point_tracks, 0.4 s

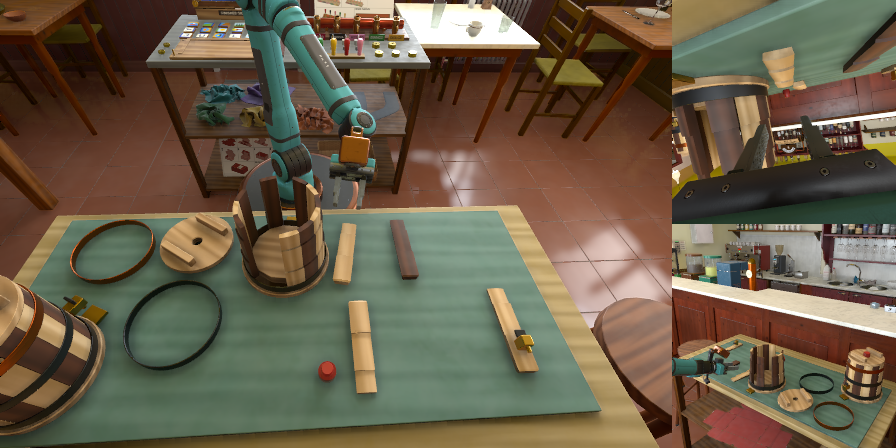R 28 -53 770, -13 91 -38, 99 13 -3, 46. Base. Camera 661, 3 -64 -76
0: (352.0, 160.2, 0.816)
1: (333.2, 199.6, 0.771)
2: (359.9, 203.1, 0.769)
base: (0.000, 0.000, 0.000)

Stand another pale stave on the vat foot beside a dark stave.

0: (354.7, 174.5, 0.851)
1: (336.6, 211.8, 0.801)
2: (362.4, 214.9, 0.797)
